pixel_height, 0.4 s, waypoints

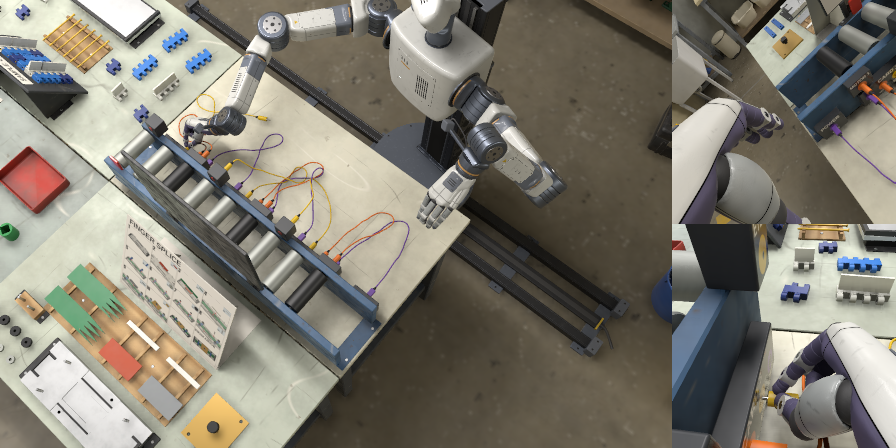R -539 1817 1026, -47 80 -37, -63 -1 77, 0, tips 11 45 121, 17 56 125, 7 45 63, -10 43 56, -22 41 51. L 207 1463 653, 0 100 0, 76 0 66, 96, tips 15 12 123, 21 -106 124, 4 -106 125, -13 -107 122, -28 -104 102. Base. Camera 1880, -3 93 38, 100 3 0

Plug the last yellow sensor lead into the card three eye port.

R190143059499498500500t506509496i503484492m500500503r500499503l501499502 L437202417 B500500500
